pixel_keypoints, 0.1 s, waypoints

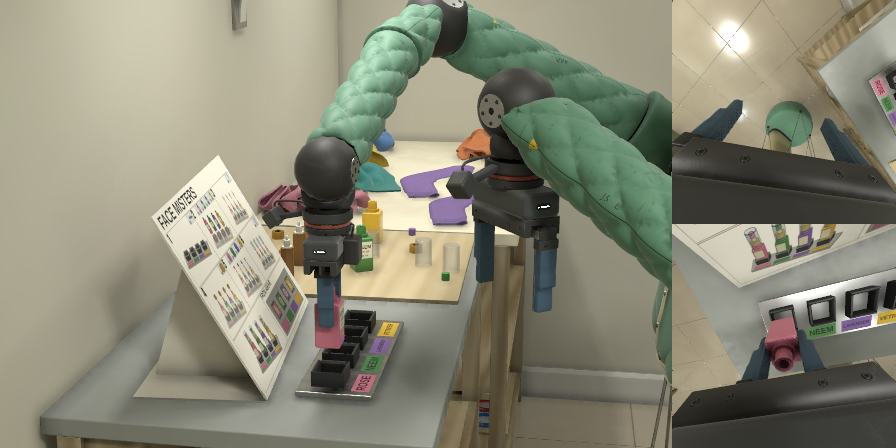R -9 126 1579, 2 96 26, 20 -26 94, 36. L 204 71 1296, 1 97 26, -41 -23 88, 110. Camera 642, -1 -97 -26

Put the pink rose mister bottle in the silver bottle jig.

R492526503492651514495643493 L677440500646568500706614500
